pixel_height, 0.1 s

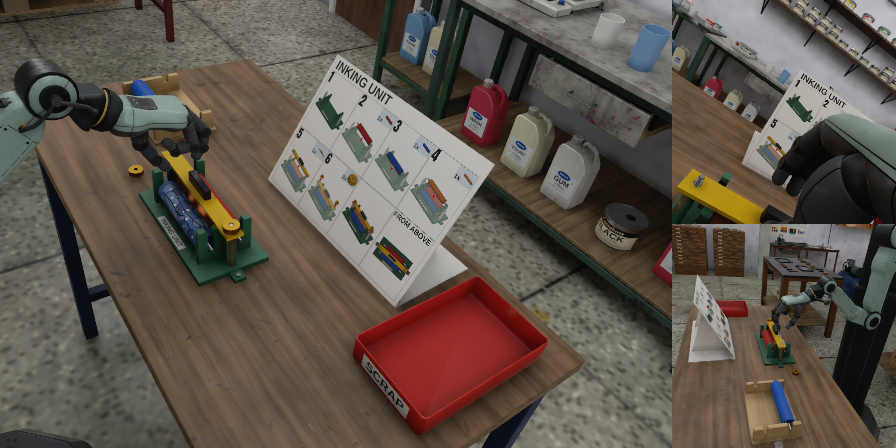R -208 623 862, 25 95 20, 82 -31 48, 38, tips 19 28 149, 31 84 150, 8 84 150, -14 48 80. Camera 776, 8 66 75, 99 -12 0

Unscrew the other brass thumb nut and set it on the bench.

R191169149501531504501t500500500r500500500
